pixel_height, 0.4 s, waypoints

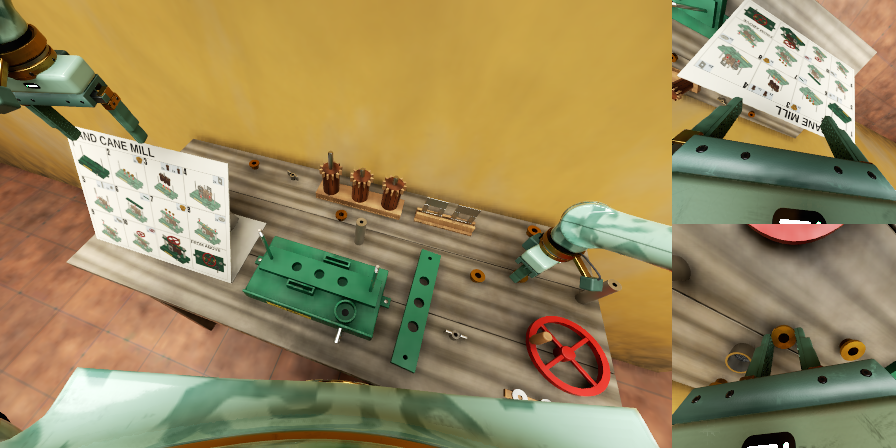R 453 593 262, 1 100 -2, -90 0 -43, 31. L -398 281 384, 0 99 15, -100 -1 6, 110. Base. Camera 621, 0 82 57, 100 0 0

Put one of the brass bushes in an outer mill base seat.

R508258075500500500469 L104132340 B500500500
